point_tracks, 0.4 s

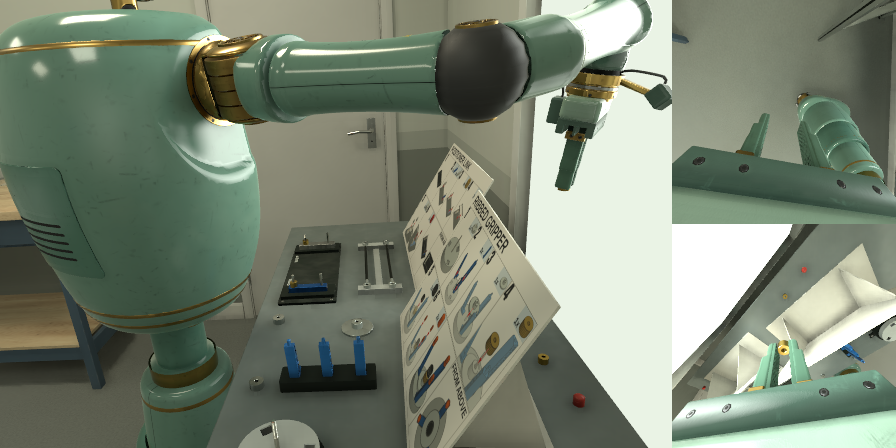R 341 -68 688, -6 91 42, -57 31 -76, 15. L -490 -62 1302, 8 94 33, 82 13 -55, 40. Base. Camera 508, -8 -94 -33
0: (588.7, 94.7, 0.638)
1: (567.4, 174.7, 0.701)
2: (562.7, 180.2, 0.675)
10: (151.5, 158.6, 1.262)
11: (167.1, 201.9, 1.285)
12: (153.9, 199.7, 1.319)
base: (0.000, 0.000, 0.000)

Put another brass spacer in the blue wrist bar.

0: (542.6, 99.9, 0.648)
1: (524.4, 179.4, 0.706)
2: (520.9, 182.6, 0.691)
10: (151.4, 158.7, 1.262)
11: (167.1, 202.0, 1.285)
12: (153.8, 199.8, 1.319)
